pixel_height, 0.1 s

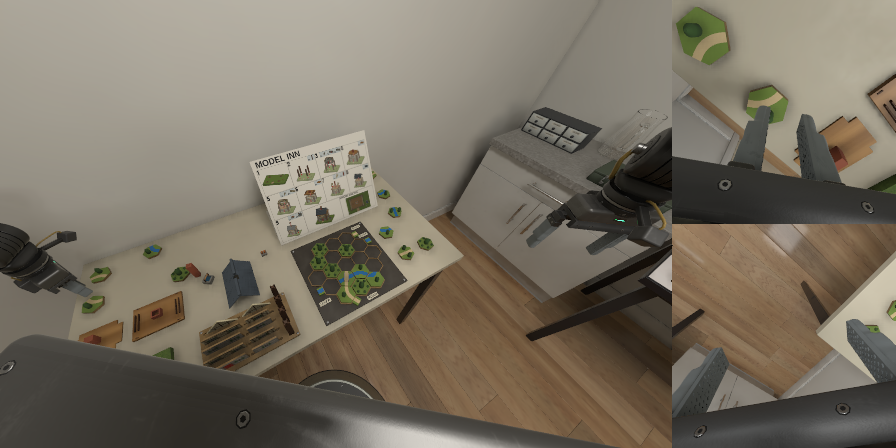R 484 393 272, 0 100 0, -99 0 16, 110. L -697 585 257, 0 100 0, 89 -1 -46, 27. Base. Head 9 50. Camera 672, 0 77 64, 100 0 0

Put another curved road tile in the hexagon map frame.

R563244279 L073296076500513501500 B500500500 E499500
